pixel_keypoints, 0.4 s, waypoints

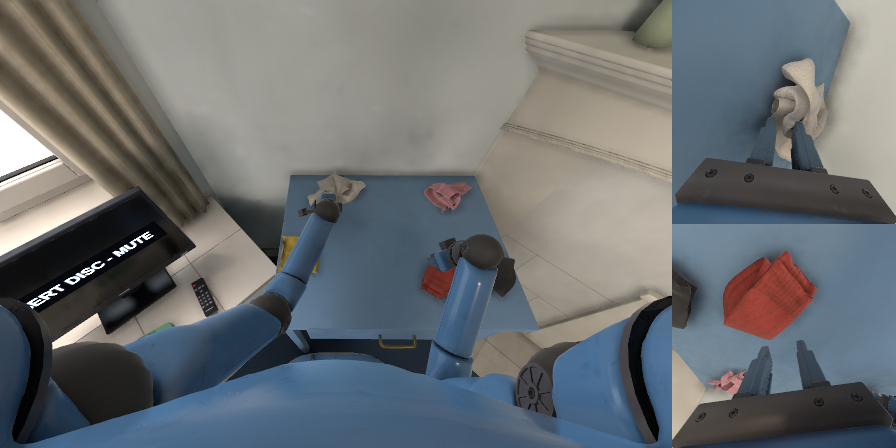R 307 105 740, 0 21 98, -94 33 -7, 36. L -23 -79 945, 2 -21 98, 2 -98 -21, 24. Base. Head 0 56. Camera 947, 0 -56 -83

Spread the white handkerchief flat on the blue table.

R620546500 L492467514493452513493469513 B500500500
